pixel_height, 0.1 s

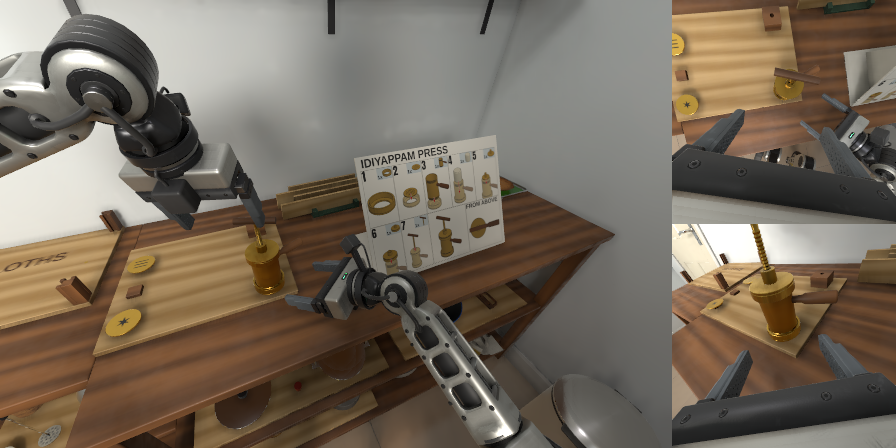R -61 406 335, -81 41 43, 47 0 88, 88. L -170 220 300, 5 94 34, 100 -5 -1, 100. Base. Camera 480, 0 61 80, 100 0 0

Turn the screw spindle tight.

done
